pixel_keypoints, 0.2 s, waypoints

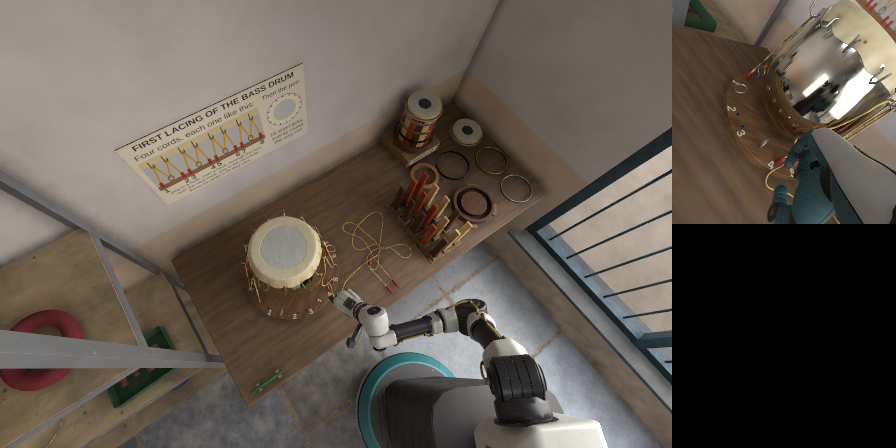R 22 301 1271, -5 28 96, -79 -59 13, 13, tips 18 28 107, 18 67 108, 6 43 74, -10 40 66, -21 39 60. Base. Camera 1405, 3 -38 -92

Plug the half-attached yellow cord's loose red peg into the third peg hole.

R509614509511624506503611509t500500500i500500500m500500499r500500500l500500500 B500500500
